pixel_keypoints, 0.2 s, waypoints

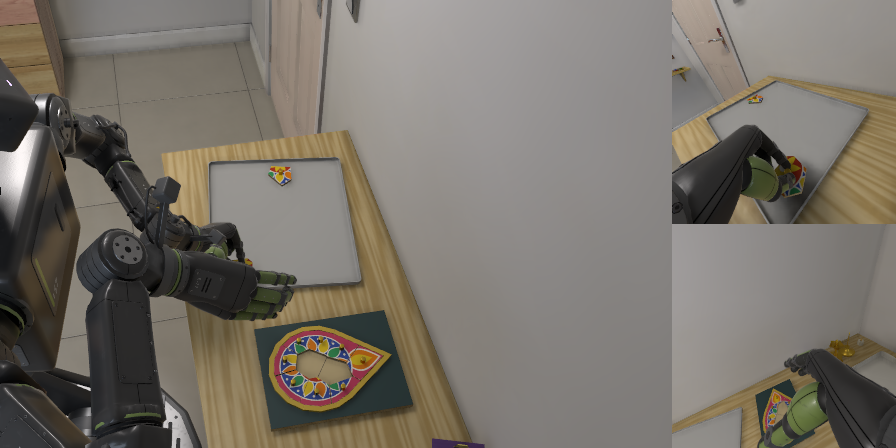R -119 60 1002, 21 -7 97, 90 40 -17, 96, tips 15 -12 123, 21 106 124, 4 106 125, -13 107 122, -28 104 102. L -205 82 1497, 35 70 62, -33 71 -62, 0, tips 15 -36 124, 16 -56 126, 6 -44 65, -10 -41 58, -22 -41 53. Base. Camera 1264, 8 -64 -77

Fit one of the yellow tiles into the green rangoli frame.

R383582500 L377494497401561496405550496t501493498i501508498m500499499r501501500l500499499 B500500500
